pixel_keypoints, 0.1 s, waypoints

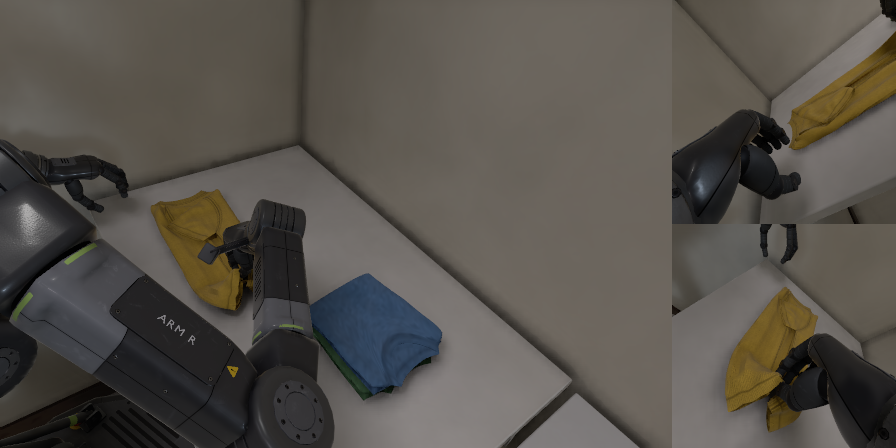R -180 89 833, -11 74 67, -57 -60 57, 1, tips 15 41 122, 21 57 125, 4 57 125, -12 54 122, -28 56 109. L -493 -54 956, 24 58 78, -77 60 -21, 42, tips 15 -18 124, 21 -75 126, 4 -76 125, -12 -76 122, -28 -78 110. Base. Camera 682, 8 -77 -64

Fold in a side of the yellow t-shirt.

R403499501407572503403564499t500504499i500497499m500499500r500500500l500500500 L236405501262476500290448501t500500500i500499500m500500500r500500500l500500500 B500500500
